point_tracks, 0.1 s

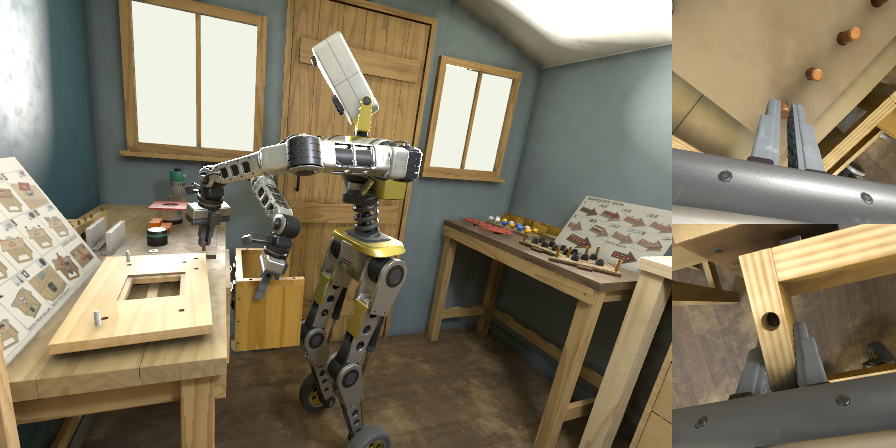R -218 194 913, -40 90 14, -29 -27 92, 18. L -394 52 973, -28 87 40, 68 -11 73, 8. Base. Camera 1251, 10 -96 -25
0: (273.5, 254.0, 0.896)
1: (257.9, 295.2, 0.896)
2: (256.9, 288.8, 0.931)
10: (208.7, 204.4, 0.925)
11: (208.2, 239.6, 0.983)
12: (199.0, 241.0, 0.963)
base: (0.000, 0.000, 0.000)

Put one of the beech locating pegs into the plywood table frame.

0: (274.0, 253.0, 0.891)
1: (257.5, 292.0, 0.904)
2: (256.9, 288.3, 0.922)
10: (208.8, 199.7, 0.922)
11: (206.8, 235.4, 0.977)
12: (200.3, 236.4, 0.962)
